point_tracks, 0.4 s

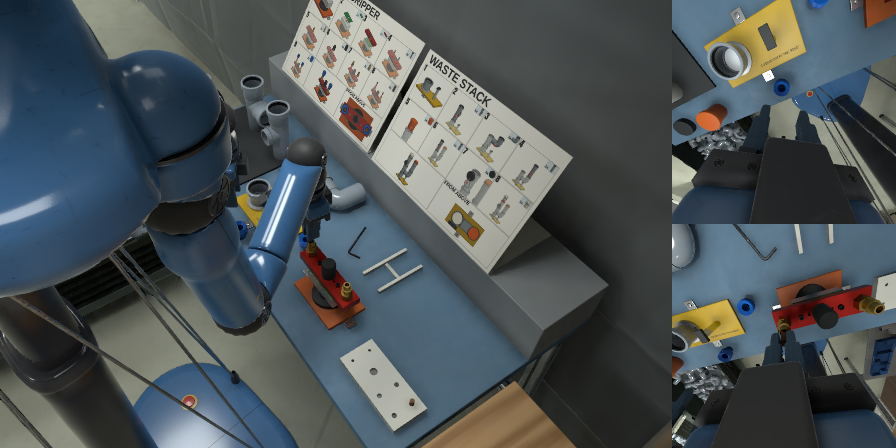R -54 16 1336, 1 64 77, 48 67 -57, 9. L -238 -68 1417, 1 64 77, -2 77 -64, 39. Base. Camera 1204, 0 -64 -77
0: (307.7, 192.7, 1.244)
1: (306.9, 225.9, 1.344)
2: (313.0, 234.9, 1.327)
10: (224.0, 155.8, 1.325)
11: (229.8, 203.1, 1.398)
12: (233.1, 184.4, 1.436)
base: (0.000, 0.000, 0.000)

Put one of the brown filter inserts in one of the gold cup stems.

0: (307.8, 198.9, 1.258)
1: (307.3, 231.8, 1.357)
2: (312.8, 239.8, 1.343)
10: (224.0, 155.8, 1.325)
11: (229.8, 203.2, 1.398)
12: (233.1, 184.4, 1.436)
